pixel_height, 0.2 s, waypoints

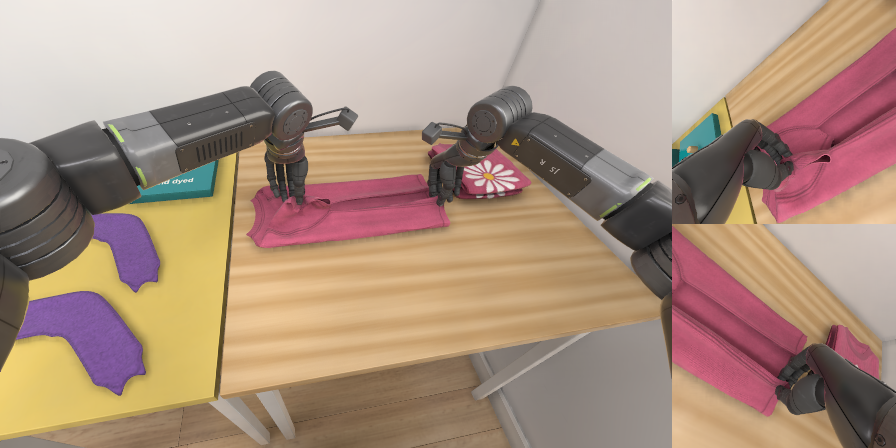R 242 432 480, 5 95 -30, -17 30 94, 0, tips 15 43 122, 20 57 125, 4 55 124, -13 52 122, -28 54 109. L -65 408 451, 5 96 -27, 17 -28 -95, 0, tips 16 -43 123, 22 -57 126, 4 -54 125, -13 -50 122, -27 -52 109. Base. Camera 478, 2 73 68, 100 -3 0

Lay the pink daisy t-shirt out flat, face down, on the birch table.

R437199041498500500500t502514494i500490497m500498499r500501500l500500500 L298197060498500500500t500485494i499513495m500505498r500500500l500500500 B500500500
